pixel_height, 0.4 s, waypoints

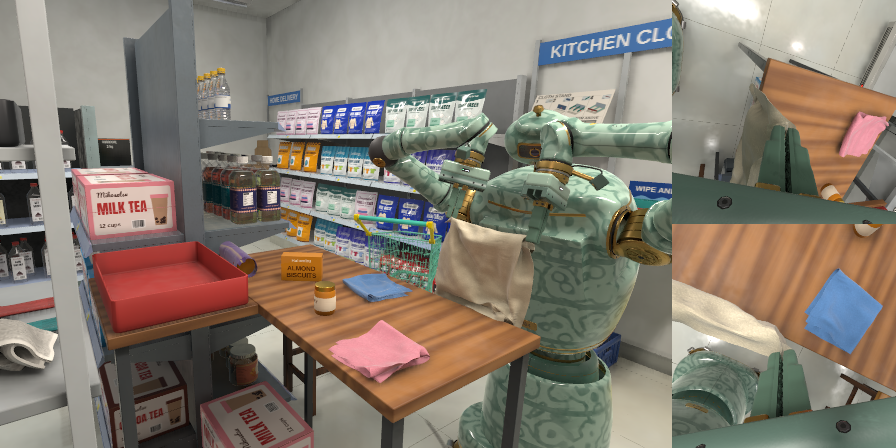R 285 169 971, -28 94 -19, -94 -22 26, 2. L 404 184 800, -27 94 -20, -72 -34 -61, 2. Base. Camera 374, 0 20 98, 100 -2 0

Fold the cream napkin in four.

R438220193502500497499 L519245177502500497498 B500500500
